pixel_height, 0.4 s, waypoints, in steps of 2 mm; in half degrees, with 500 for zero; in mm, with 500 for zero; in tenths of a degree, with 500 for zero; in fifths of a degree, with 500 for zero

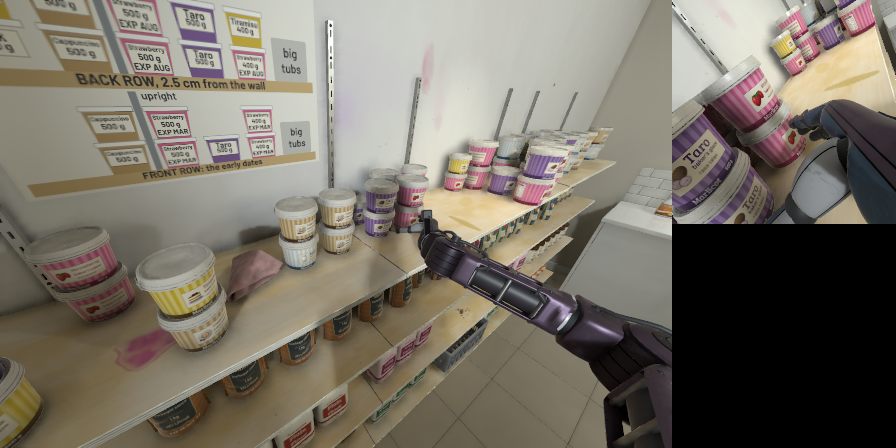R 192 288 544, -54 25 80, 83 0 56, 81, tips 13 -19 98, 17 97 101, 4 98 100, -11 99 97, -23 94 81. Base. Head -11 28. Camera 1683, 0 47 88, 100 0 0

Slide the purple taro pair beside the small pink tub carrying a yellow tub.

R387229687501522501500t500500500i500503498m500500500r500499501l499501499 E501500
